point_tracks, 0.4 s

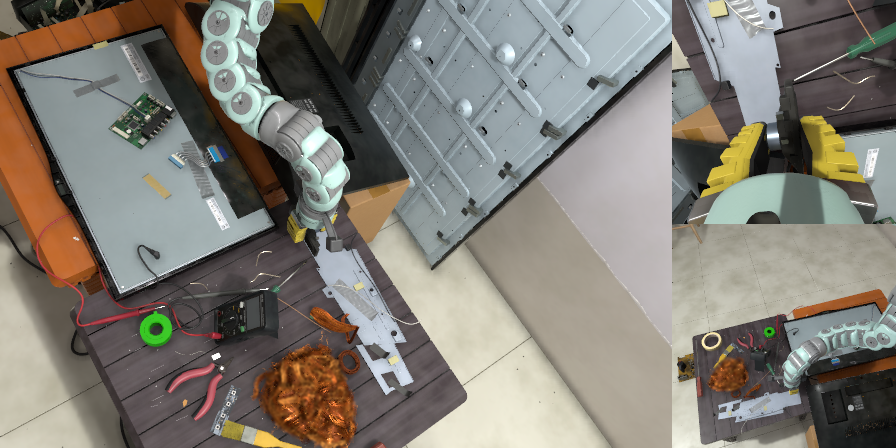R -52 6 1175, -19 43 88, -85 38 -37, 30. Camera 1120, 20 -41 -89
0: (318.6, 197.4, 1.069)
1: (319.4, 221.3, 1.184)
2: (297.0, 231.2, 1.166)

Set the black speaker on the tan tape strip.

0: (264.2, 176.6, 1.056)
1: (268.1, 201.5, 1.172)
2: (248.7, 212.0, 1.155)
